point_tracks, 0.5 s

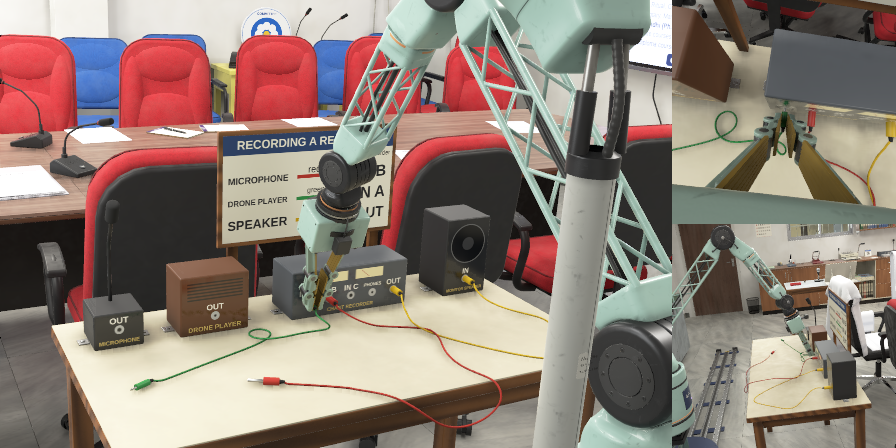R -47 159 1913, -21 79 58, 89 -9 45, 10. Base. Camera 780, 5 -95 -29
0: (324.2, 254.0, 1.844)
1: (306.7, 298.0, 1.906)
2: (319.4, 296.1, 1.920)
base: (0.000, 0.000, 0.000)

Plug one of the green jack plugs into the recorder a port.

0: (321.1, 251.5, 1.855)
1: (305.9, 294.9, 1.920)
2: (314.2, 293.7, 1.929)
